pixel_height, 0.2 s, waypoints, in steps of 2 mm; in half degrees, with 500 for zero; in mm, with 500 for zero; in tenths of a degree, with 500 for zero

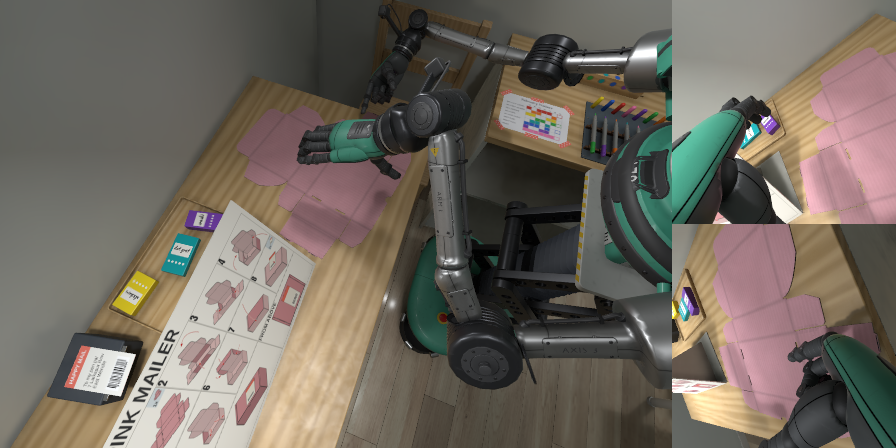R 126 640 617, -18 -1 -98, -55 83 9, 72, tips 15 -12 123, 16 106 124, 6 43 75, -10 40 66, -22 39 60. L 38 487 315, 0 100 0, 93 0 -36, 96, tips 15 36 106, 21 -129 107, 4 -131 108, -13 -131 105, -30 -123 86. Base. Camera 1570, 2 93 37, 100 -2 0

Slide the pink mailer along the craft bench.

R377098465501501500499t500500500i501500500m500500501r500500501l500499500 L352165523496517505500t499501501i500500501m500500500r500501501l500499498 B500500500
